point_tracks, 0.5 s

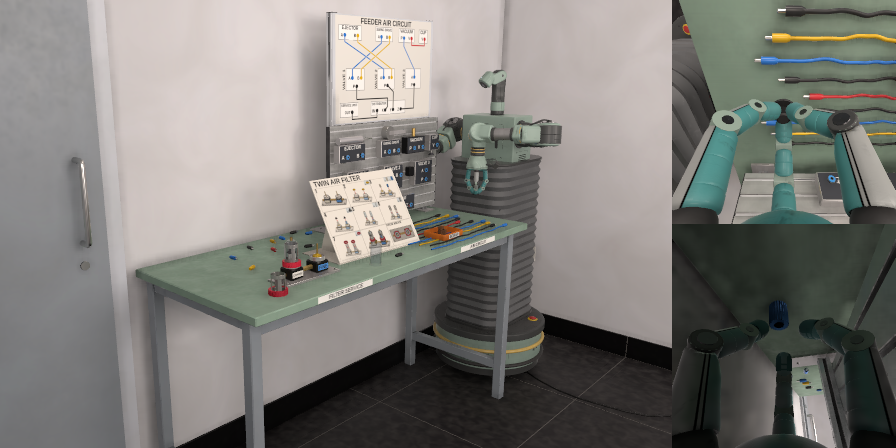R 90 -72 2748, -30 95 -7, 12 -3 -99, 35, tips 0 -26 146, 22 13 146, -22 13 146. L 587 -140 2699, 0 97 23, -23 23 -95, 7, tips 0 11 146, 11 -6 146, -10 -6 146. Base. Camera 632, 0 -97 -23
0: (364.4, 179.7, 2.757)
1: (355.1, 206.6, 2.776)
2: (357.1, 205.9, 2.721)
3: (0.000, -0.026, 0.146)
4: (0.022, 0.013, 0.146)
5: (-0.022, 0.013, 0.146)
10: (476.3, 161.2, 2.671)
11: (474.7, 190.2, 2.686)
12: (474.9, 189.1, 2.712)
13: (0.000, 0.011, 0.146)
14: (0.011, -0.006, 0.146)
15: (-0.010, -0.006, 0.146)
base: (0.000, 0.000, 0.000)

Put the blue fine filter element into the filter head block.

0: (361.1, 188.8, 2.757)
1: (352.4, 215.7, 2.781)
2: (354.2, 215.6, 2.726)
10: (476.1, 161.4, 2.671)
11: (474.6, 190.8, 2.677)
12: (474.8, 188.8, 2.721)
13: (0.000, -0.014, 0.129)
14: (-0.023, 0.011, 0.117)
15: (0.022, 0.012, 0.120)
